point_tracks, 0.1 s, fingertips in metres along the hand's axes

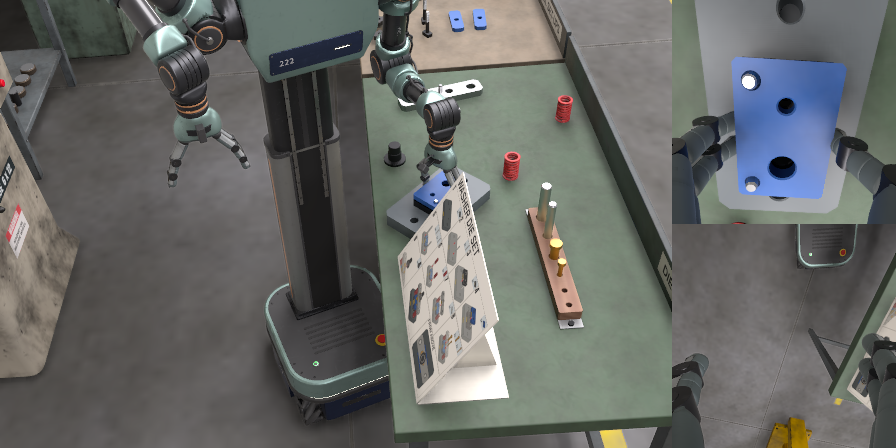R -255 -109 1565, 8 71 70, 93 -30 21, 126, tips 0 -75 146, 12 74 147, -12 74 147. L 267 -90 2019, 7 72 69, -71 -45 54, 70, tips 0 44 145, 12 -43 147, -12 -43 146. Base. Camera 2358, -7 -71 -70
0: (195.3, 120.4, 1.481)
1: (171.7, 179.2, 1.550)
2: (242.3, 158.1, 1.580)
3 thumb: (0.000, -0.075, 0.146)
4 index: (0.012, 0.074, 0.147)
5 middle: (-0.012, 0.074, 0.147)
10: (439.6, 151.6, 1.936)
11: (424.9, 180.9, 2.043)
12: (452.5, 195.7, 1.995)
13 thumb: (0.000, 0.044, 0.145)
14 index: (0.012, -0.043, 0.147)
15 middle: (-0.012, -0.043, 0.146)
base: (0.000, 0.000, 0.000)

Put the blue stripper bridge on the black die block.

0: (195.3, 120.4, 1.481)
1: (171.7, 179.2, 1.550)
2: (242.3, 158.1, 1.581)
10: (439.7, 151.4, 1.936)
11: (427.0, 181.7, 2.039)
12: (450.1, 194.2, 1.998)
13 thumb: (0.000, 0.016, 0.139)
14 index: (0.012, -0.019, 0.143)
15 middle: (-0.012, -0.020, 0.143)
